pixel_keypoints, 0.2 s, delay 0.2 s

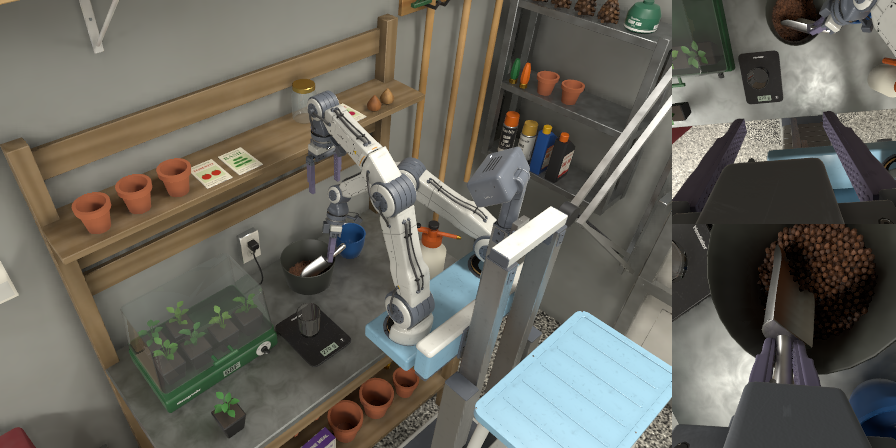R -22 119 2022, -14 91 39, -12 -40 91, 17. L -32 -116 1597, 0 76 65, 76 -42 49, 80. Camera 1521, 0 -76 -65

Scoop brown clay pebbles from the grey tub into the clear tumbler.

R498503500494549504492546496 L487384500
